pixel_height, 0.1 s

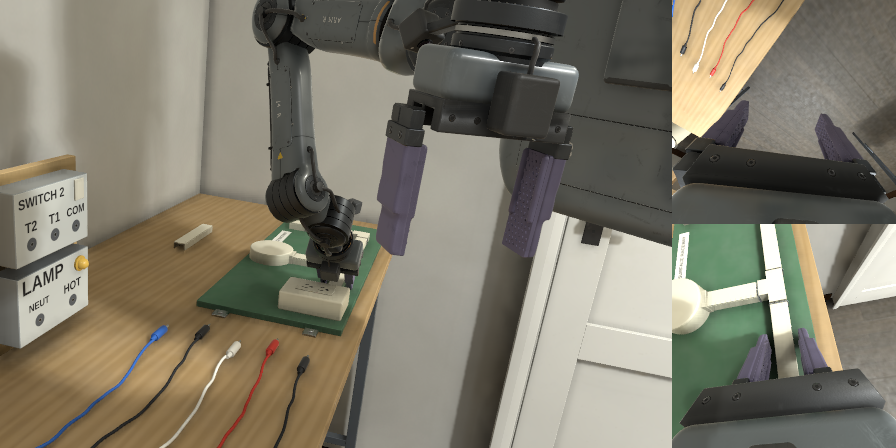R 54 430 1043, 14 75 65, 98 0 -21, 40. L 102 117 389, -3 100 1, 95 2 32, 94. Base. Camera 451, 3 29 96, 99 -12 0

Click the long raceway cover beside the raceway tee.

R337274029 B500500500
